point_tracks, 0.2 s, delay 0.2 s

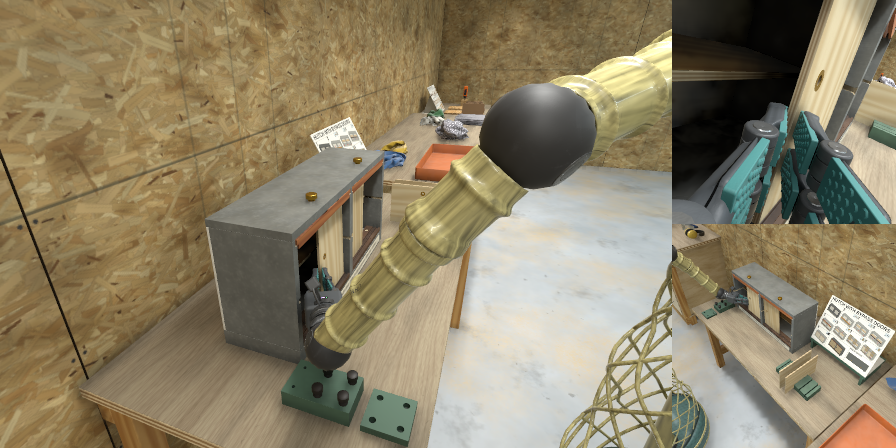R -37 135 908, -10 -38 92, 99 -7 8, 9. Base. Camera 632, -1 -91 -42
0: (323.2, 308.9, 0.798)
1: (313.8, 279.8, 0.907)
2: (325.7, 278.8, 0.910)
base: (0.000, 0.000, 0.000)

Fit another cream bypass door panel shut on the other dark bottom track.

0: (322.8, 308.6, 0.798)
1: (314.5, 280.1, 0.908)
2: (322.8, 279.4, 0.910)
